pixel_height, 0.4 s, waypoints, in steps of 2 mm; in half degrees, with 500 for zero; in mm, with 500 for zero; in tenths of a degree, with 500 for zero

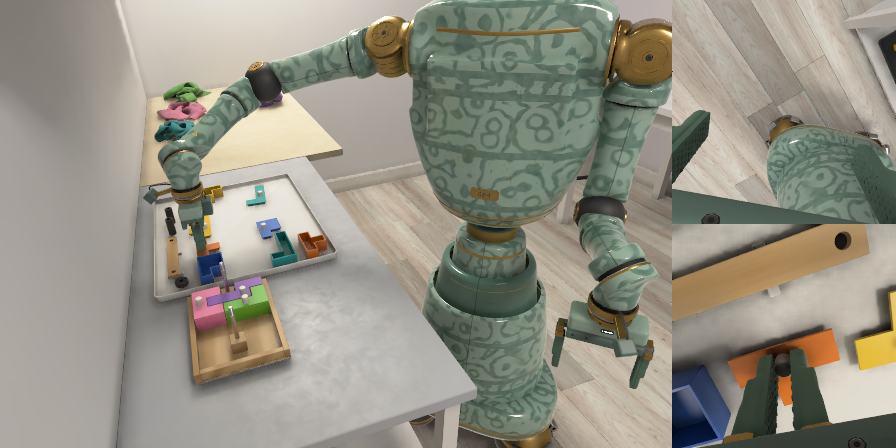R -361 585 947, 0 100 0, -23 0 97, 11. L 401 664 583, 0 100 0, -89 0 46, 110. Base. Camera 1373, -4 51 86, 100 7 0

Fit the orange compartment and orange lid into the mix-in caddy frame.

R200223420500500500489 L593368355
